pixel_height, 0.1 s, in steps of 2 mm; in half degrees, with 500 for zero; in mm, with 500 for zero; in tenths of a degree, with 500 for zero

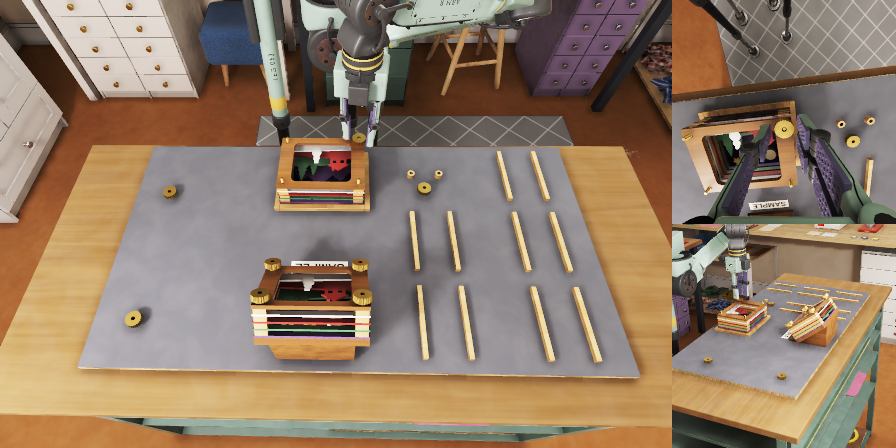R 33 542 542, 0 100 0, 99 0 -15, 32. Base. Camera 1508, -2 85 53, 100 2 0

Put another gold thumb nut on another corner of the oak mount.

R363126490500496500500 B500500500
